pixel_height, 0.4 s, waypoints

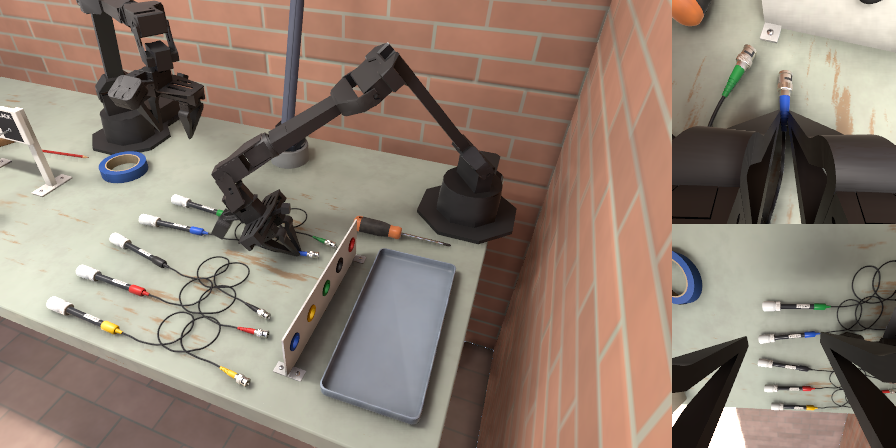R -320 423 828, -5 100 7, 94 7 -35, 66. L -85 616 687, 58 80 -13, -22 0 -98, 7. Camera 628, 0 62 78, 100 0 0

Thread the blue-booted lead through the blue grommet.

R173129204500500500500 L284248048495509503495
